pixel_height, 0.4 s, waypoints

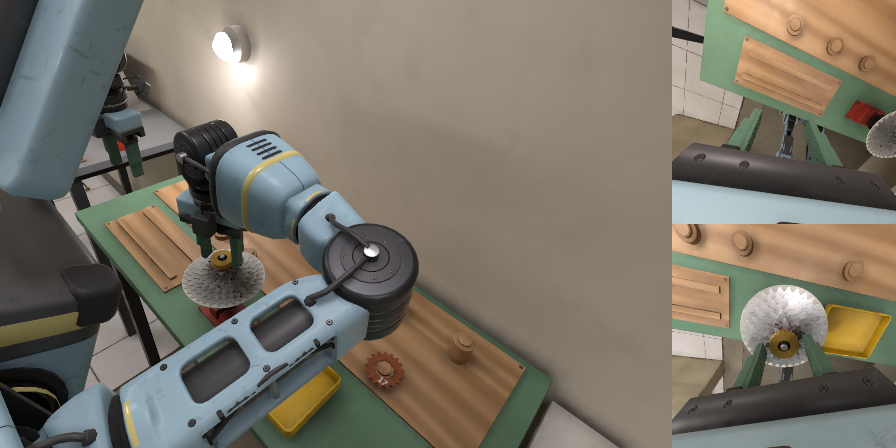R -155 483 494, 1 100 0, 95 -1 -33, 51. L -386 431 683, 1 100 0, 83 -1 -55, 60. Base. Camera 652, 6 62 78, 100 -10 0

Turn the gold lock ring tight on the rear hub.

R221254170500501500475 L125163221 B500500500
